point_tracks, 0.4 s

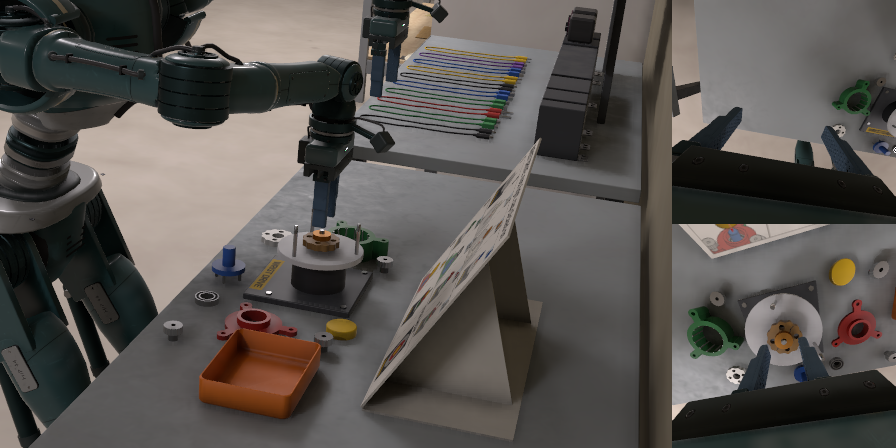R -18 -15 1658, -9 93 36, -26 33 -91, 40. L 86 -253 1967, -8 93 37, -27 33 -90, 110. Base. Camera 1540, 8 -93 -37
0: (330.2, 136.7, 1.614)
1: (328.4, 206.5, 1.685)
2: (317.9, 219.3, 1.631)
10: (389.8, 14.4, 1.923)
11: (374.7, 89.4, 1.908)
12: (391.4, 73.6, 2.026)
base: (0.000, 0.000, 0.000)

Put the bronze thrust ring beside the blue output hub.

0: (328.6, 153.9, 1.624)
1: (326.9, 222.5, 1.695)
2: (316.3, 235.8, 1.641)
10: (389.9, 14.4, 1.923)
11: (374.8, 89.4, 1.908)
12: (391.4, 73.6, 2.026)
